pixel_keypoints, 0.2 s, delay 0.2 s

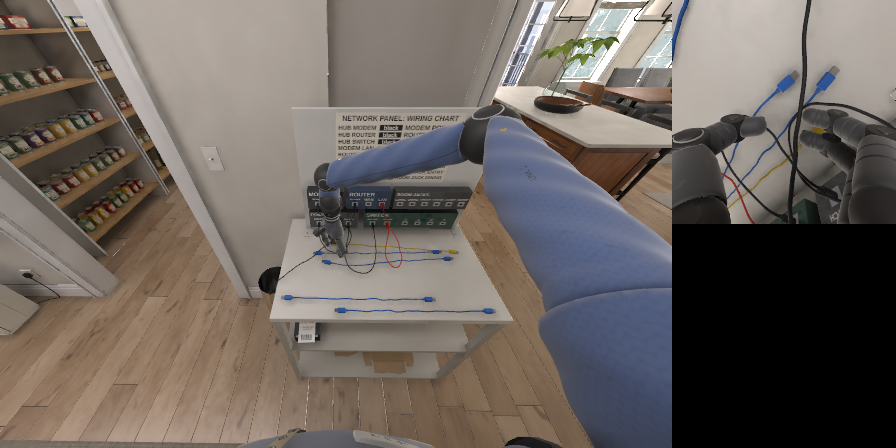R -6 105 965, 5 71 70, -53 -57 63, 40, tips 0 -32 159, 15 30 160, -15 30 160. Base. Head 0 42. Camera 806, 0 -74 -67

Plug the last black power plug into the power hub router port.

R491511498495544502490534493t500507500i500495500m500495500 B500500500 E501500
